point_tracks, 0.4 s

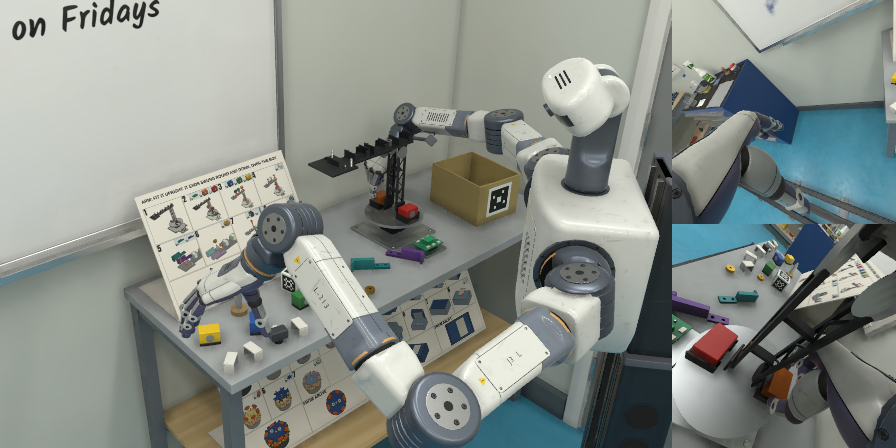R 127 -85 2100, -5 88 48, -75 28 -60, 26, tips 15 19 124, 15 75 125, 6 45 63, -10 42 56, -22 42 51. L -166 159 1171, -1 87 48, 99 9 -14, 96, tips 15 12 123, 21 -106 124, 4 -106 125, -13 -107 122, -28 -104 102. Base. Camera 1039, 1 -87 -48
0: (383.8, 153.0, 2.043)
1: (386.2, 190.5, 2.114)
2: (374.5, 194.8, 2.087)
3: (0.015, 0.019, 0.124)
4: (0.015, 0.075, 0.125)
5: (0.006, 0.045, 0.063)
6: (-0.010, 0.042, 0.056)
7: (-0.022, 0.042, 0.051)
10: (223.6, 259.4, 1.112)
11: (264.6, 329.1, 1.163)
12: (192.5, 321.1, 1.179)
13: (0.015, 0.012, 0.123)
14: (0.021, -0.106, 0.124)
15: (0.004, -0.106, 0.125)
16: (-0.013, -0.107, 0.122)
17: (-0.028, -0.104, 0.102)
base: (0.000, 0.000, 0.000)

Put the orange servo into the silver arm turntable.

0: (383.7, 153.4, 2.044)
1: (387.4, 190.5, 2.118)
2: (373.1, 195.7, 2.084)
3: (0.015, 0.012, 0.124)
4: (0.015, 0.082, 0.125)
5: (0.006, 0.044, 0.069)
6: (-0.010, 0.041, 0.060)
7: (-0.022, 0.040, 0.055)
10: (223.6, 259.1, 1.113)
11: (264.6, 328.9, 1.163)
12: (192.5, 320.8, 1.179)
